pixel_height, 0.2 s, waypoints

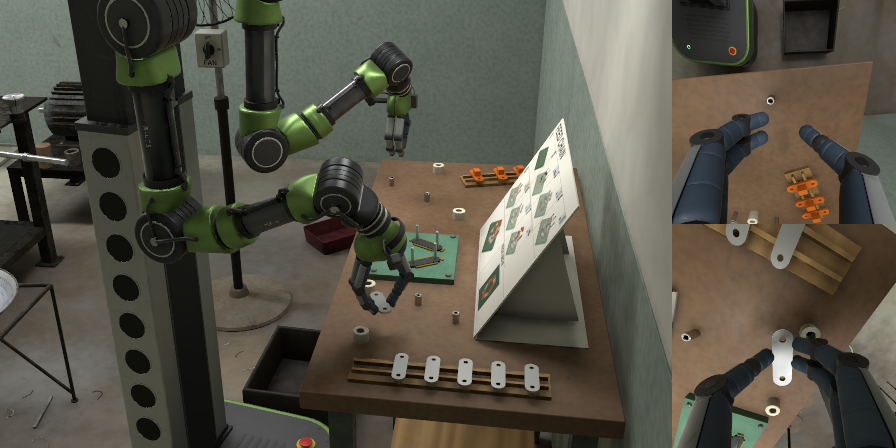R 57 751 1224, 0 100 -1, -94 -1 -35, 18, tips 0 -19 145, 12 17 146, -12 14 147. L 135 724 1893, 0 100 0, 35 0 94, 33, tips 0 26 145, 12 -25 147, -12 -25 147. Base. Camera 820, -1 44 90, 100 3 0

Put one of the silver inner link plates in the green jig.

R387279073501481500485t500508498i500495498m500491497 L399145096500500500499t500500500i500501500m500500500 B500500500
